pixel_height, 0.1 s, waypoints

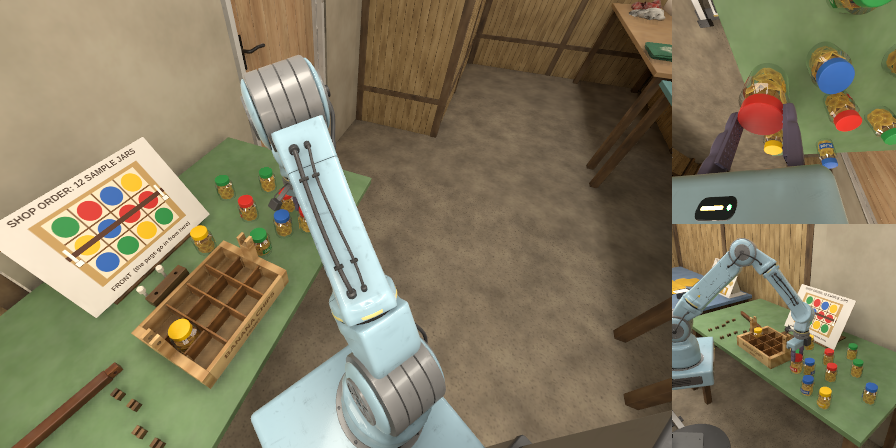R -104 603 607, 0 100 0, -95 0 31, 46. Base. Camera 752, 0 75 67, 100 0 0

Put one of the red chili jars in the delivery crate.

R296185226501500501490 B500500500
